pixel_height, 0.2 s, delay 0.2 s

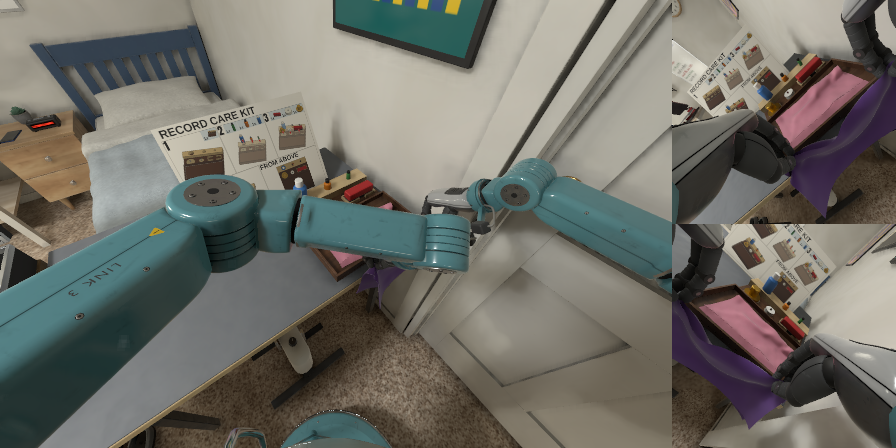R 235 450 389, 0 100 1, -58 -1 82, 0, tips 16 41 123, 22 54 125, 5 52 124. L 89 451 284, 0 100 0, 58 0 -81, 0, tips 16 -43 121, 22 -57 124, 5 -55 123. Base. Head 0 49. Camera 559, 0 75 66, 100 0 0

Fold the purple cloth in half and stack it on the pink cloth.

R414221082500499500500t501511496i499490496m500498499 L361256080500499500500t500493498i499508497m500501500 B500500500
